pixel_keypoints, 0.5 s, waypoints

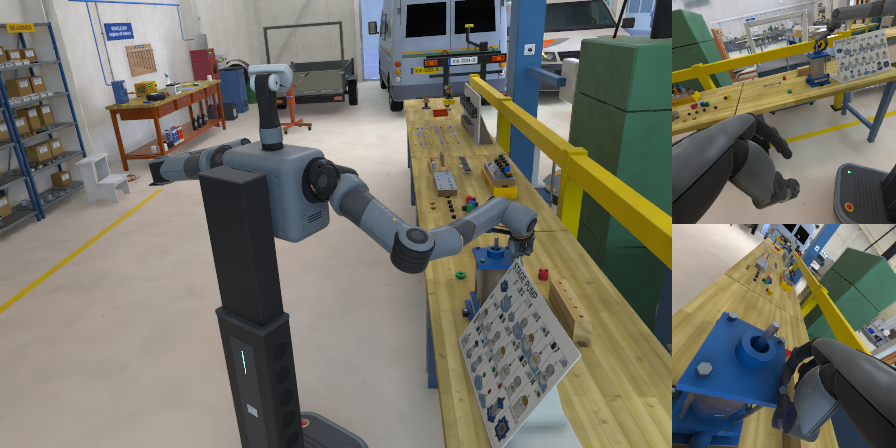R 545 113 1496, 11 89 43, 44 -43 78, 4, tips 17 32 108, 25 60 109, 6 44 75, -13 41 67. L -276 -91 1978, 7 100 -5, -100 7 1, 15, tips 17 -24 124, 25 -69 125, 6 -44 75, -13 -40 67. Base. Camera 933, -7 -92 -38

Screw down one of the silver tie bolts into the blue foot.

R679501500676556503680553495t503521488i498479487m500500495r500500495 L429420500424465500436464500t500500500i500500500m500500500r500500500 B500500500
